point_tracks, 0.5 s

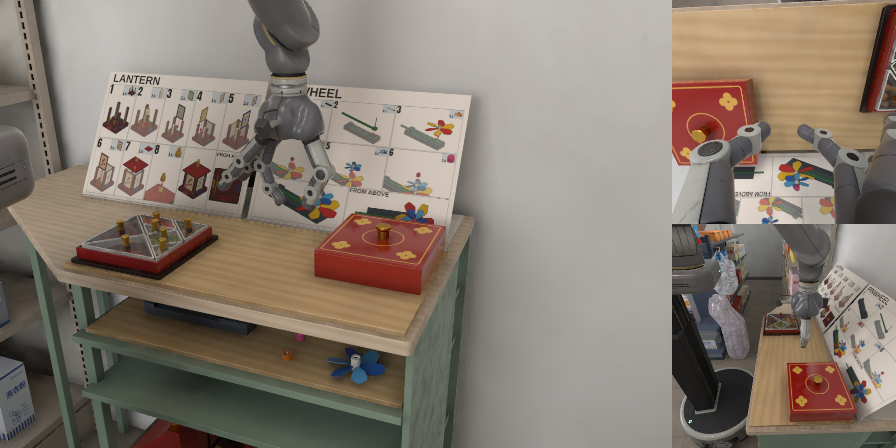R -74 -51 1069, 1 93 37, -90 -15 41, 35, tips 0 -30 176, 30 124 157, 0 28 178, -30 125 157. Camera 480, 0 -93 -37
0: (289.7, 125.2, 1.024)
1: (306.5, 195.9, 1.058)
2: (278.6, 191.6, 1.080)
3: (0.000, -0.030, 0.176)
4: (0.030, 0.124, 0.157)
5: (0.000, 0.028, 0.178)
6: (-0.030, 0.125, 0.157)

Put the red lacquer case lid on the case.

0: (364.0, 128.7, 1.003)
1: (377.6, 201.2, 1.034)
2: (349.0, 195.5, 1.061)
